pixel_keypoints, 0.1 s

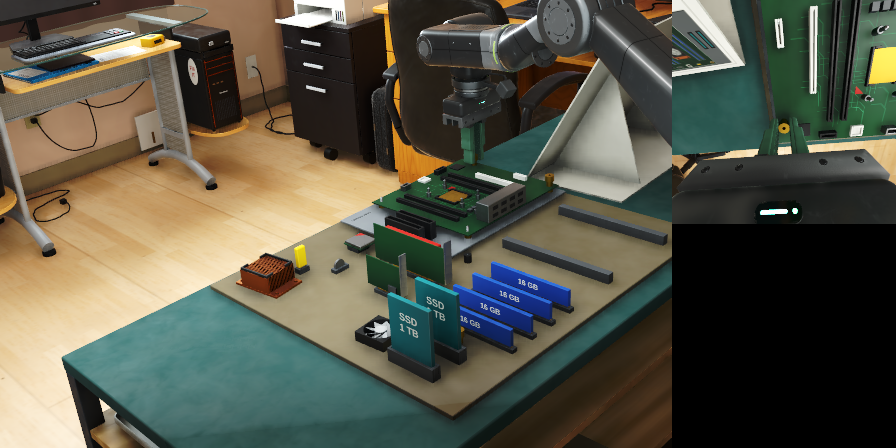R 258 -130 1661, 10 90 43, -74 35 -57, 14. Base. Camera 670, -10 -90 -43

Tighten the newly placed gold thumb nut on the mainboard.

R634304500644389503627402497 B500500500
